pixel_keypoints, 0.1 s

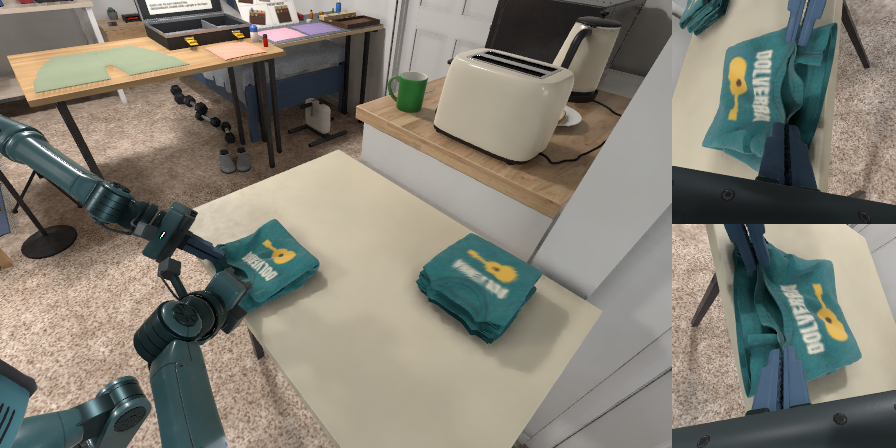R -172 123 627, 17 -6 98, 59 -79 -15, 2. L -244 65 693, 78 50 38, -58 80 15, 3. Base. Camera 553, 3 -74 -67

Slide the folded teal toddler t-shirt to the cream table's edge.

R367632494401606495406595496 L320505496375552495379544497 B500500500
